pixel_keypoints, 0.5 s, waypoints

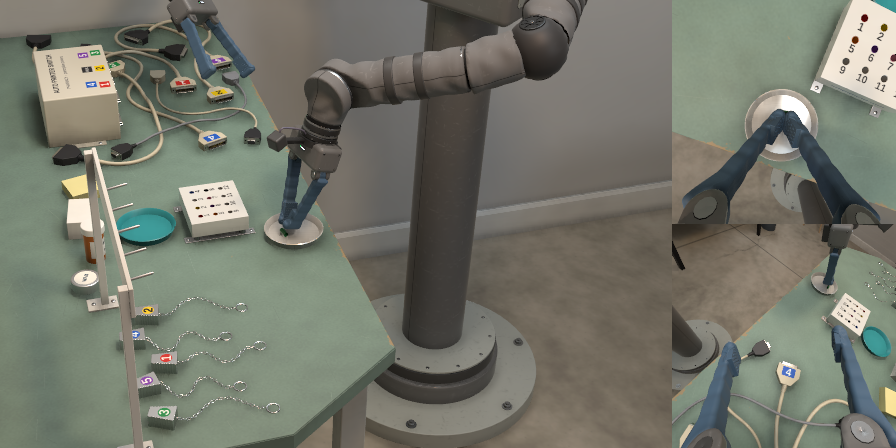R -208 -296 2152, 50 86 -12, -45 13 -88, 124. L -79 -6 1945, -31 87 39, -51 -50 70, 0. Camera 1128, 3 -82 -57

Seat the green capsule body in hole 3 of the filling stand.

R362192500 L466394492446483494461493495
